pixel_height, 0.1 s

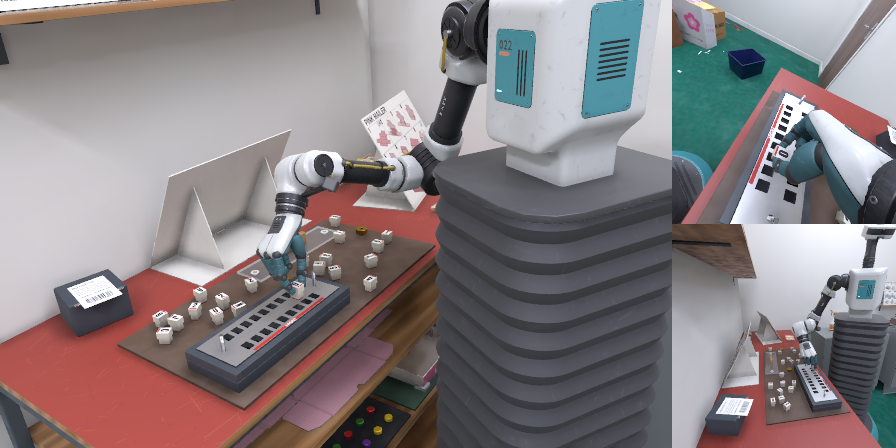R -119 541 957, 21 97 -16, -62 1 -78, 6, tips 15 31 124, 16 60 125, 6 45 63, -10 43 56, -22 42 51. Base. Camera 637, -3 40 92, 100 7 0

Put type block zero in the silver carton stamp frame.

R293289087499496500494t502514496i502487496m500499501r500500500l500500500
